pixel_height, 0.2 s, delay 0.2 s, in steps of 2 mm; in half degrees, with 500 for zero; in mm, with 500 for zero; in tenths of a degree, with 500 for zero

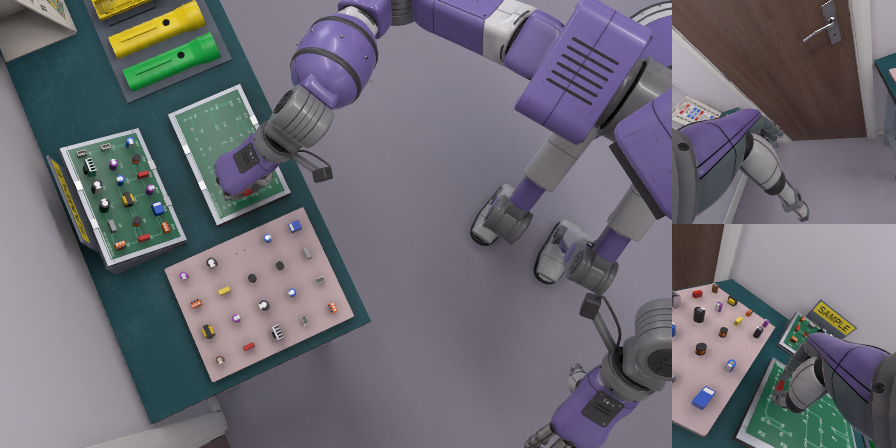R -126 1213 311, -4 100 -2, -91 -4 -41, 7, tips 15 31 124, 16 60 125, 6 44 65, -10 42 58. L 311 1028 -33, 0 100 0, 53 0 85, 96, tips 15 12 123, 21 -106 124, 4 -106 125, -13 -107 122. Base. Camera 2048, 2 98 21, 100 -2 0

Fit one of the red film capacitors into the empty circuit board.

R246191415500500500493t501506499i501494498m500500500r500499501 L555408510 B500500500
